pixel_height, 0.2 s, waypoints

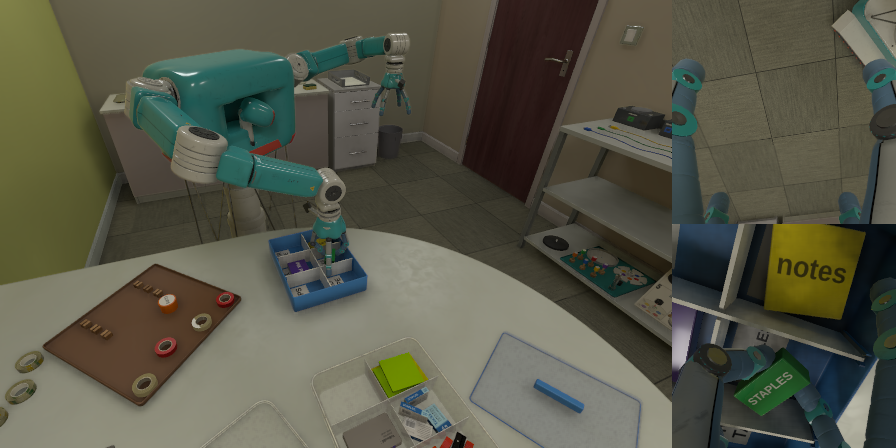R -15 601 744, 2 100 7, 100 -1 -4, 23, tips 0 -18 123, 77 0 121, 0 19 122, -81 0 120. L 206 369 1310, 0 100 0, -57 0 -82, 126, tips 0 73 123, 73 0 123, 0 -73 123, -73 0 123. Base. Camera 645, 0 56 83, 100 0 0

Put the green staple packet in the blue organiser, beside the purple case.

R329255030500500500485t500508496i500500500m500488495r497500498 L390107275 B500500500
